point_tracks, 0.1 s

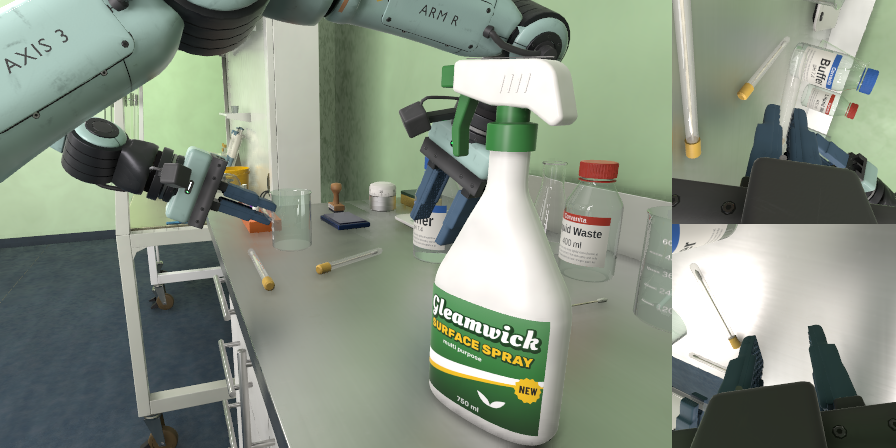R 123 -3 584, -26 79 56, 50 61 -62, 40. L -102 -18 666, 87 32 38, 39 -92 -10, 9. Camera 240, -1 -97 -25
0: (476.0, 134.3, 0.516)
1: (419.5, 206.6, 0.602)
2: (450.4, 236.1, 0.565)
10: (178.2, 179.6, 0.620)
11: (266.7, 200.5, 0.665)
12: (259.1, 219.4, 0.668)

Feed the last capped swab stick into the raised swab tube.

0: (483.8, 126.0, 0.509)
1: (433.2, 204.6, 0.595)
2: (466.4, 231.7, 0.555)
10: (178.4, 179.5, 0.620)
11: (265.7, 203.2, 0.665)
12: (260.3, 216.5, 0.667)
